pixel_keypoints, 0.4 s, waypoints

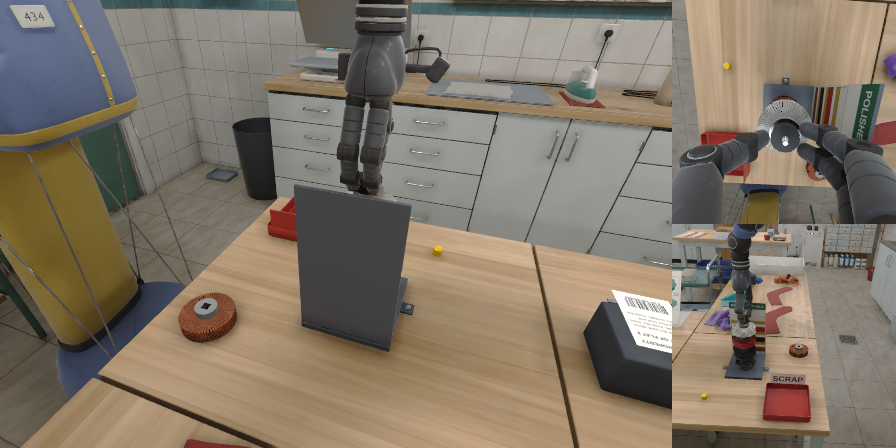R 49 -77 503, -2 84 54, -33 50 -80, 37, tips 0 -30 176, 15 29 178, -15 29 178. Camera 460, 1 -84 -54

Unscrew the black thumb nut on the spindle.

R540291500551416476514425525t500499501i500501500m500502500
